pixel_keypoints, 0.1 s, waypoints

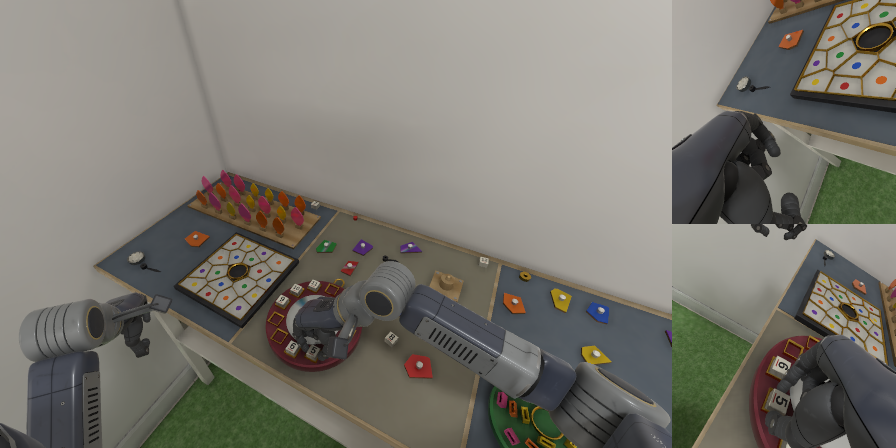R -44 244 612, -7 84 54, -88 -31 37, 12, tips 15 28 124, 15 65 125, 6 45 64, -10 41 57, -22 41 51. L -373 218 629, 2 75 66, 38 61 -70, 25, tips 16 -19 106, 16 -75 107, 6 -44 74, -10 -40 66, -21 -39 60. Base. Camera 1413, -2 -75 -66

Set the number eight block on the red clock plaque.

R478617488483689489469677489t500500500i500500500m500500501r500500501l500500501 L284608500312678497313646504t500501500i499500500m500500501r500500501l500500500 B500500500
